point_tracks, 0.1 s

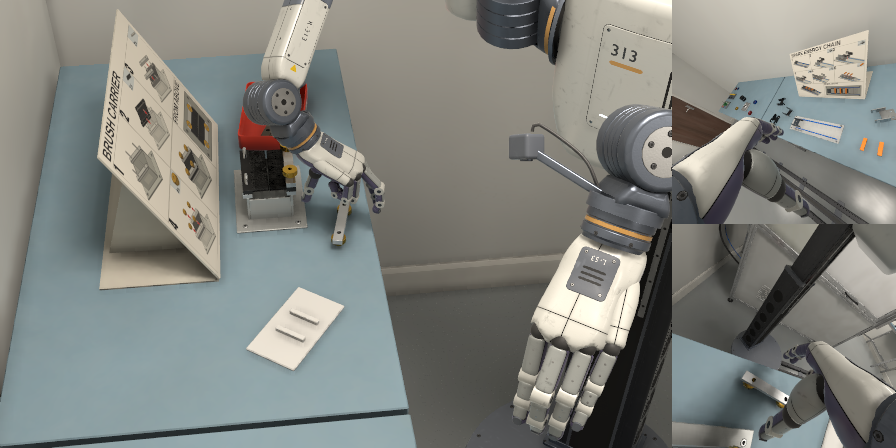R 9 -41 1659, 1 74 67, 99 9 -12, 96, tips 15 -12 123, 23 105 124, 6 106 125, -10 40 66, -21 39 59. L 199 135 918, 1 75 67, 52 -57 63, 96, tips 15 12 123, 21 -106 124, 4 -106 125, -13 -107 122, -28 -104 102. Camera 1998, -1 -75 -66
0: (340.3, 140.5, 1.579)
1: (306.1, 195.3, 1.666)
2: (375.4, 201.7, 1.652)
3: (0.015, -0.012, 0.123)
4: (0.023, 0.105, 0.124)
5: (0.006, 0.106, 0.125)
6: (-0.010, 0.040, 0.066)
7: (-0.021, 0.039, 0.059)
10: (571.6, 276.9, 0.838)
11: (575.8, 329.7, 0.954)
12: (526.8, 413.8, 0.881)
13: (0.015, 0.012, 0.123)
14: (0.021, -0.106, 0.124)
15: (0.004, -0.106, 0.125)
16: (-0.013, -0.107, 0.122)
17: (-0.028, -0.104, 0.102)

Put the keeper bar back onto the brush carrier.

0: (340.3, 142.1, 1.581)
1: (308.7, 196.9, 1.667)
2: (372.8, 202.8, 1.655)
3: (0.015, 0.001, 0.124)
4: (0.023, 0.089, 0.125)
5: (0.006, 0.094, 0.125)
10: (571.4, 276.9, 0.838)
11: (575.6, 329.7, 0.954)
12: (526.7, 413.8, 0.881)
